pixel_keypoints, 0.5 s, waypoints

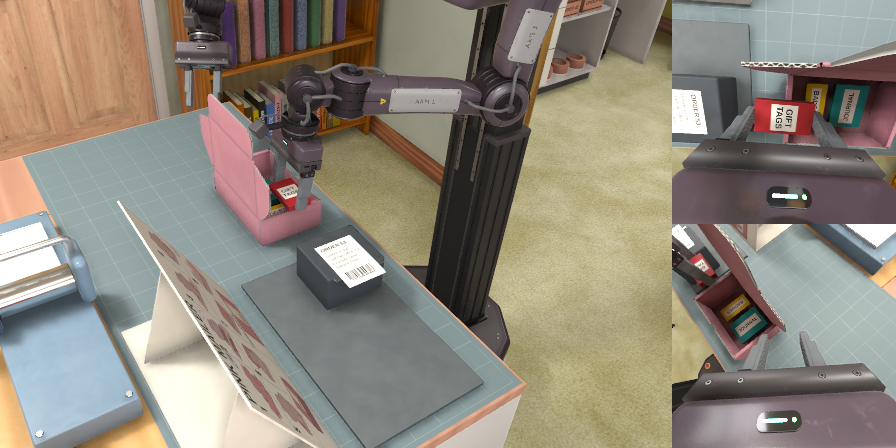R -278 -256 1362, -3 100 1, -100 -3 3, 44. L -88 -63 1236, -17 82 55, -52 -55 66, 81. Base. Camera 1711, 4 -78 -63

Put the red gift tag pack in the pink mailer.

R368231500 L428333585412396577433430584 B500500500
